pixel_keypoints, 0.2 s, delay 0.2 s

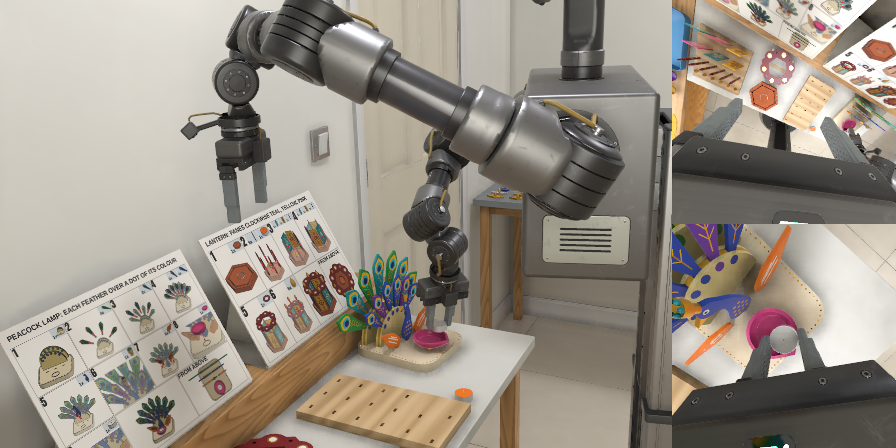R 242 230 1736, -2 86 52, 94 -15 30, 36. L -149 -32 1246, 6 95 29, 27 -30 92, 110. Base. Camera 1571, -6 -95 -29

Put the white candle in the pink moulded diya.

R596583498587646502596643495 L405366500 B500500500
